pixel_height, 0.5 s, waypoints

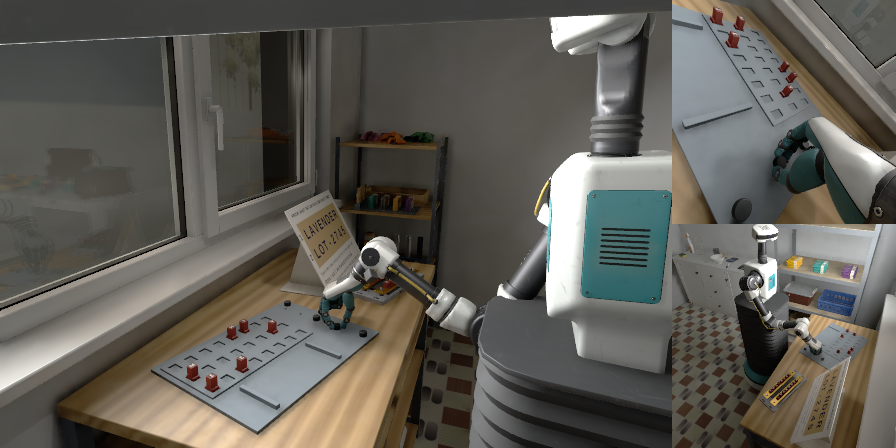R 12 520 999, 0 100 0, -99 0 12, 14, tips 15 32 124, 24 59 126, 7 62 125, -10 40 64, -21 39 58. Base. Camera 544, 0 25 97, 100 -2 0

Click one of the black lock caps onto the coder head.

R336316042500502500486t501505499i499497499m500499500r500501497l500501498 B500500500
